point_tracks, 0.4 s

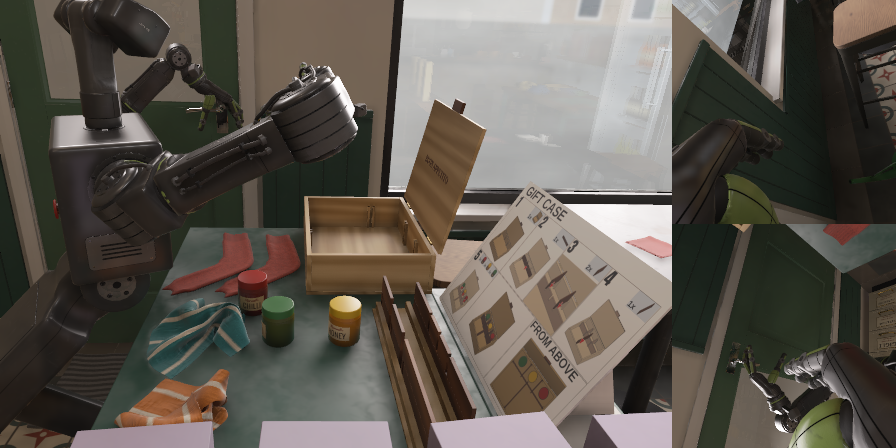R -99 -296 1116, -17 -66 73, -48 71 52, 96, tips 15 -12 123, 21 106 124, 4 106 125, -13 107 122, -28 104 102. L -343 -292 1499, -4 92 38, -89 14 -43, 96, tips 15 12 123, 21 -106 124, 4 -106 125, -13 -107 122, -28 -104 102. Base. Camera 1347, 4 -92 -38
0: (296.7, 116.9, 1.029)
1: (302.1, 67.1, 1.086)
2: (279.2, 111.2, 1.147)
3: (0.015, -0.012, 0.123)
4: (0.021, 0.106, 0.124)
5: (0.004, 0.106, 0.125)
6: (-0.013, 0.107, 0.122)
7: (-0.028, 0.104, 0.102)
10: (217.8, 83.5, 1.453)
11: (200.2, 126.1, 1.474)
12: (238.8, 123.9, 1.524)
13: (0.015, 0.012, 0.123)
14: (0.021, -0.106, 0.124)
15: (0.004, -0.106, 0.125)
16: (-0.013, -0.107, 0.122)
17: (-0.028, -0.104, 0.102)
base: (0.000, 0.000, 0.000)

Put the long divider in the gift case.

0: (318.2, 106.9, 0.989)
1: (372.7, 82.0, 1.032)
2: (330.3, 93.8, 1.107)
10: (217.8, 83.6, 1.454)
11: (200.3, 126.1, 1.475)
12: (238.9, 124.0, 1.524)
